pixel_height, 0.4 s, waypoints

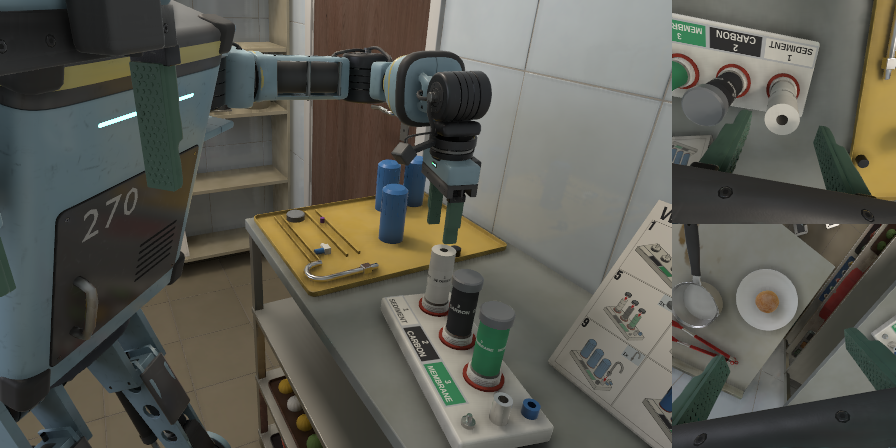R -120 104 222, 0 100 0, 30 0 96, 110. L 184 343 698, 2 100 0, -18 0 98, 60. Base. Camera 536, 2 44 90, 100 -4 0

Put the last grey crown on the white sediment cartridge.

R090206431 L392189192500446501500 B500500500
